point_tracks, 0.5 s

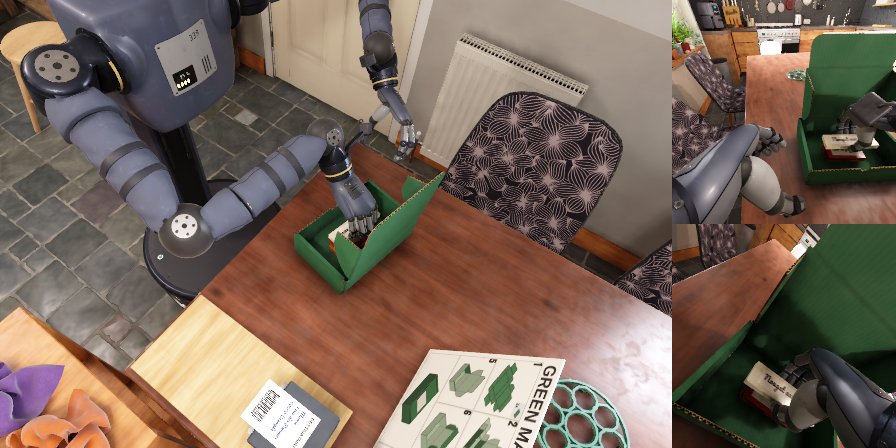R 48 -7 941, -7 54 84, 69 63 -35, 31, tips 15 26 124, 21 72 125, 4 72 125, -13 73 121, -28 69 110. L 109 -182 989, -37 83 41, -85 -48 22, 75, tips 15 -2 124, 21 -92 126, 4 -92 125, -13 -92 122, -27 -93 108. Base. Camera 1612, 6 -54 -84
0: (362.6, 187.5, 0.841)
1: (348.1, 212.9, 0.951)
2: (364.1, 227.1, 0.932)
3: (0.015, 0.026, 0.124)
4: (0.021, 0.072, 0.125)
5: (0.004, 0.072, 0.125)
6: (-0.013, 0.073, 0.121)
7: (-0.028, 0.069, 0.110)
10: (402.5, 98.5, 0.940)
11: (363.3, 137.8, 1.000)
12: (398.1, 155.6, 0.978)
13: (0.015, -0.002, 0.124)
14: (0.021, -0.092, 0.126)
15: (0.004, -0.092, 0.125)
16: (-0.013, -0.092, 0.122)
17: (-0.027, -0.093, 0.108)
base: (0.000, 0.000, 0.000)

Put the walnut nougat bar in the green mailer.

0: (361.7, 198.8, 0.868)
1: (350.4, 224.3, 0.975)
2: (361.6, 234.2, 0.962)
3: (0.016, 0.040, 0.120)
4: (0.021, 0.063, 0.124)
5: (0.004, 0.068, 0.124)
6: (-0.013, 0.072, 0.121)
10: (402.4, 98.3, 0.939)
11: (363.2, 137.7, 0.999)
12: (398.0, 155.4, 0.978)
